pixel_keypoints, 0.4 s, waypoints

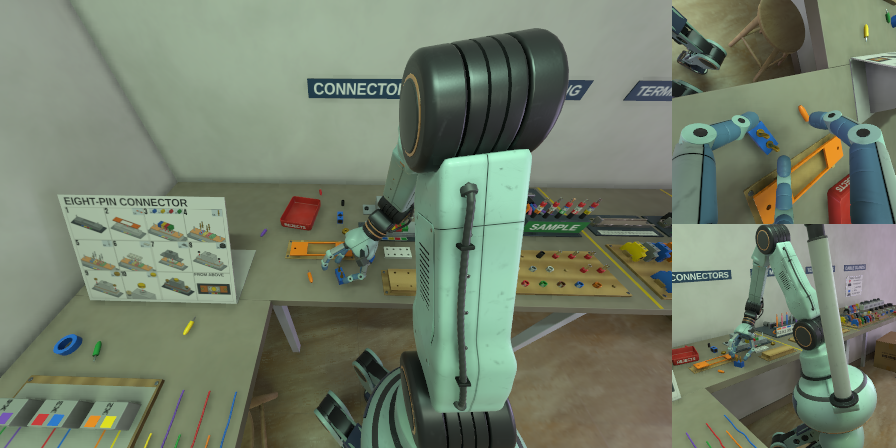R 3 128 648, -59 69 42, -64 -71 28, 65, tips 0 -41 146, 35 20 147, -35 20 146. Base. Head -45 45. Camera 609, 0 -71 -71

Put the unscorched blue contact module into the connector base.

R525532531511590528490554530t500500500i500500500m499500500 B500500500
